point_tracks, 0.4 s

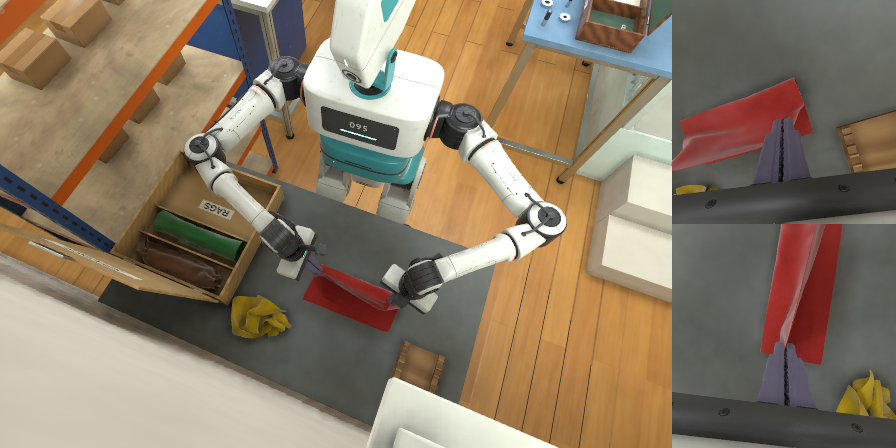R -55 130 1117, 29 40 87, -36 89 -29, 2. L 156 207 1079, -12 37 92, 80 59 -13, 2. Base. Camera 1983, -2 -41 -91
0: (299.6, 254.9, 1.013)
1: (316.9, 265.3, 1.121)
2: (314.0, 272.5, 1.114)
10: (405.0, 289.9, 0.968)
11: (395.7, 301.6, 1.077)
12: (389.1, 296.7, 1.080)
base: (0.000, 0.000, 0.000)

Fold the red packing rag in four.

0: (295.3, 267.2, 1.023)
1: (313.8, 274.7, 1.131)
2: (311.3, 281.3, 1.126)
10: (400.6, 302.1, 0.977)
11: (391.9, 310.6, 1.089)
12: (385.7, 306.1, 1.091)
